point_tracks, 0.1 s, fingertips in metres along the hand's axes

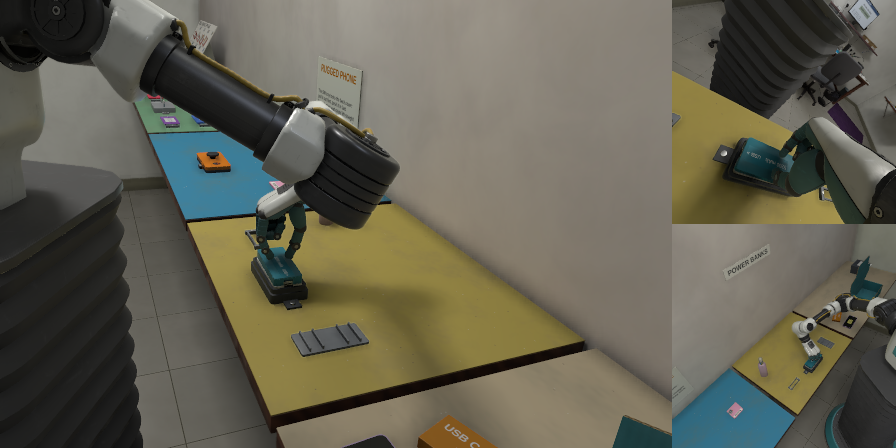R -101 50 982, -6 92 38, -98 2 -22, 9, tips 15 29 124, 16 62 125, 6 44 73, -10 40 65, -21 39 59. Base. Camera 1381, 6 -92 -39
0: (279.7, 187.4, 0.936)
1: (286.0, 251.0, 0.985)
2: (269.8, 251.5, 0.979)
3 thumb: (0.015, 0.029, 0.124)
4 index: (0.016, 0.062, 0.125)
5 middle: (0.006, 0.044, 0.073)
6 ring: (-0.010, 0.040, 0.065)
7 little: (-0.021, 0.039, 0.059)
base: (0.000, 0.000, 0.000)

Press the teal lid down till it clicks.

0: (279.5, 188.6, 0.937)
1: (286.9, 252.1, 0.986)
2: (268.5, 252.7, 0.979)
3 thumb: (0.015, 0.027, 0.124)
4 index: (0.014, 0.067, 0.126)
5 middle: (0.006, 0.044, 0.074)
6 ring: (-0.010, 0.040, 0.067)
7 little: (-0.021, 0.039, 0.060)
